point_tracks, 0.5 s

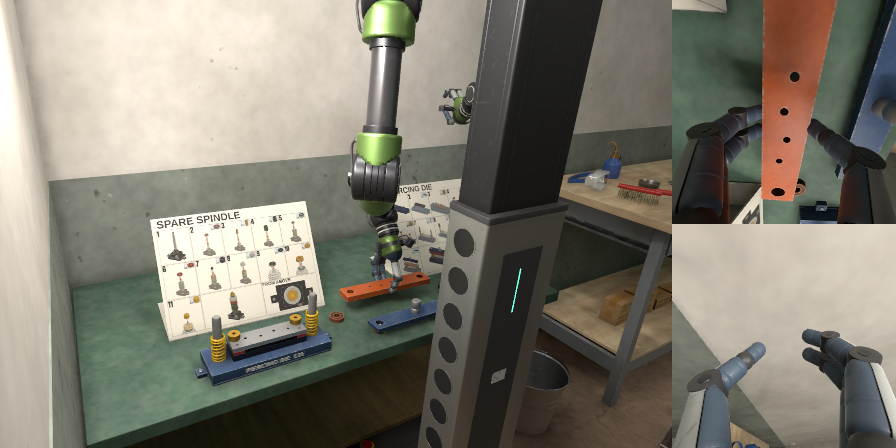R 396 -424 1685, -21 -41 89, 5 -91 -41, 40, tips 0 -29 145, 12 28 146, -12 28 146. L 144 170 1367, -5 92 38, 43 36 -83, 44, tips 0 32 145, 12 -28 147, -12 -28 147. Base. Camera 1489, 4 -93 -37
0: (461.7, 110.0, 1.578)
1: (445.5, 111.8, 1.697)
2: (448.0, 94.7, 1.673)
3: (0.000, -0.029, 0.145)
4: (0.012, 0.028, 0.146)
5: (-0.012, 0.028, 0.146)
10: (388.7, 244.2, 1.321)
11: (390.8, 287.3, 1.340)
12: (379.4, 277.0, 1.393)
13: (0.000, 0.032, 0.145)
14: (0.012, -0.028, 0.147)
15: (-0.012, -0.028, 0.147)
base: (0.000, 0.000, 0.000)

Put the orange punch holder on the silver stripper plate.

0: (461.8, 110.1, 1.578)
1: (445.6, 111.9, 1.697)
2: (448.1, 94.7, 1.672)
3: (0.000, -0.030, 0.145)
4: (0.012, 0.029, 0.146)
10: (384.0, 238.1, 1.274)
11: (382.3, 280.8, 1.306)
12: (378.6, 271.2, 1.349)
13: (0.000, 0.003, 0.134)
14: (0.012, -0.004, 0.139)
15: (-0.012, -0.002, 0.138)
